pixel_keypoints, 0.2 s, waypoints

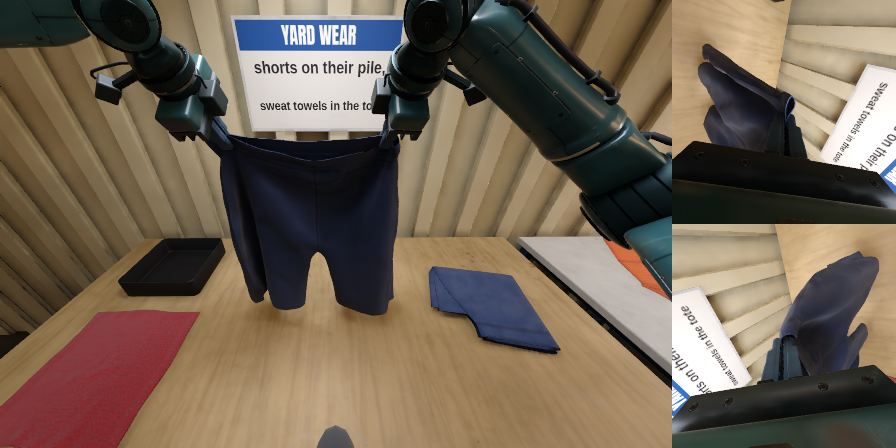R 94 -158 419, -6 27 96, -1 96 -27, 3. L -205 -154 416, 5 28 96, 1 -96 28, 3. Base. Head 0 32. Camera 1421, 0 -85 -53

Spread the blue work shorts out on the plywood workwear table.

R573289498548367497549379501 L343291500390369498388381502 B500500500
